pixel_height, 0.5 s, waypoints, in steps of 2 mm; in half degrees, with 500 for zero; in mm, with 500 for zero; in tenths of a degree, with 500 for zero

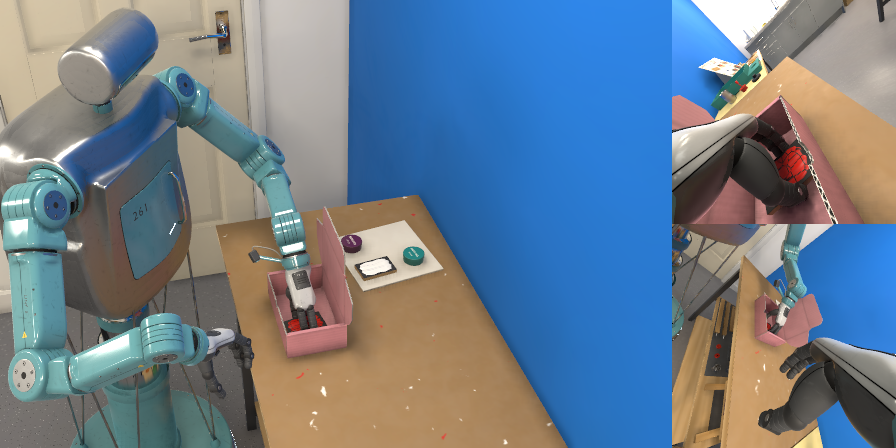R -191 1175 1101, 30 95 -7, 43 -7 90, 62, tips 15 8 124, 21 85 125, 4 85 125. L -79 1364 1437, 0 100 0, -39 0 92, 53, tips 16 -12 124, 21 -80 125, 4 -80 125. Base. Camera 2183, 0 60 80, 100 0 0

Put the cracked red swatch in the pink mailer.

R231376504500500500501t500499500i500500500m500499500 L300323410500500498509t500506500i501494500m500494500 B500500500
